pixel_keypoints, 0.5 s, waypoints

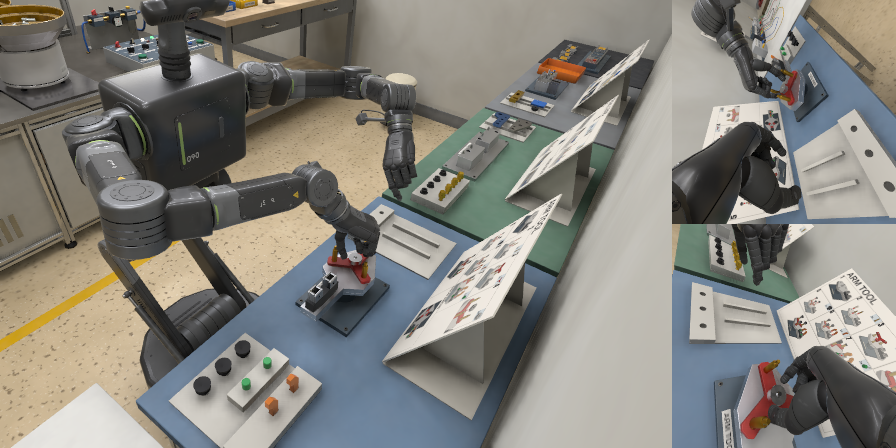R 43 63 957, -7 78 63, 98 -7 20, 20, tips 15 22 124, 15 71 125, 7 43 74, -10 40 66, -21 39 60. L 165 -88 1094, 33 82 47, 36 -57 74, 29, tips 15 -16 125, 15 -77 125, 7 -43 74, -10 -40 66, -22 -39 59. Base. Camera 1613, 7 -77 -63

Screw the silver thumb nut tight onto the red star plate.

R526477499514552487524533512t500501500i500501500m500500499r500500500l500500500 L552382500568438503562455498t500501500i500500499m500499500r500501500l500500500 B500500500
